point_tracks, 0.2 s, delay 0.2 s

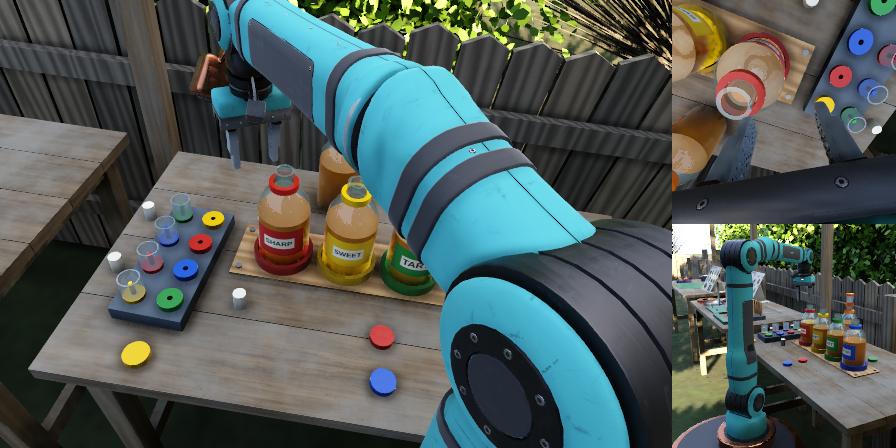R -137 -114 739, -8 72 69, -90 25 -36, 55. Camera 691, 9 -72 -69
0: (250.2, 89.1, 0.656)
1: (274.8, 151.0, 0.753)
2: (232.0, 159.5, 0.726)

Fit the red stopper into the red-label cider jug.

0: (209.5, 134.1, 0.703)
1: (236.5, 186.3, 0.801)
2: (195.9, 197.0, 0.770)
